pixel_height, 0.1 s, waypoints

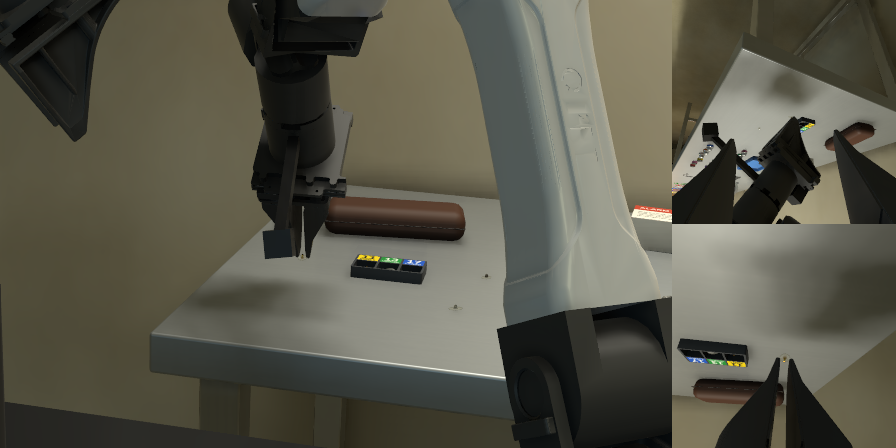R -16 289 960, 10 78 62, -99 0 16, 7. L -209 167 873, 57 79 22, -41 4 91, 75. Camera 332, 1 27 96, 100 -5 0

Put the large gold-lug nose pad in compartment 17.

R347238045500531500498 L060118164500500500500
